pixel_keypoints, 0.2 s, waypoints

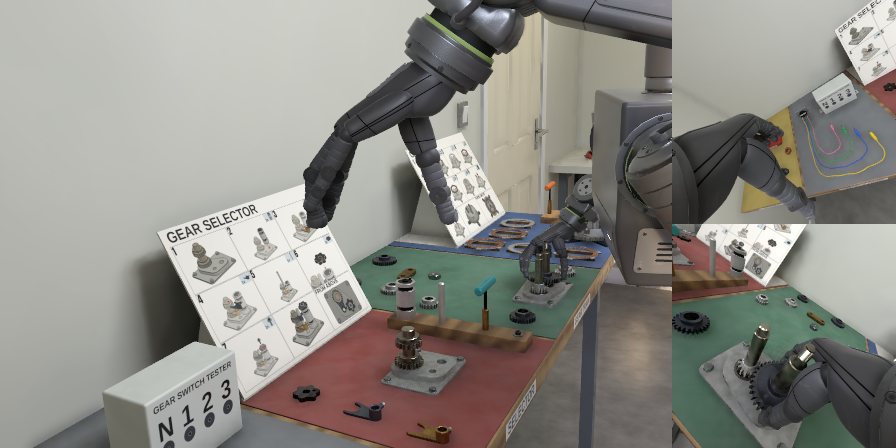R 457 108 1418, -3 100 0, -94 -3 34, 64, tips 13 2 105, 20 78 105, 5 78 105, -9 35 47, -18 35 43. L 38 -10 513, 6 97 24, 97 1 -26, 81, tips 13 10 103, 18 -89 104, 3 -90 105, -11 -90 102, -24 -88 86. Base. Camera 514, -6 -97 -24

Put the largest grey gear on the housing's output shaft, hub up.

R708497502724579503690577500t500502500i500499500m500499500r500500500l500500500 L540247499 B500500500
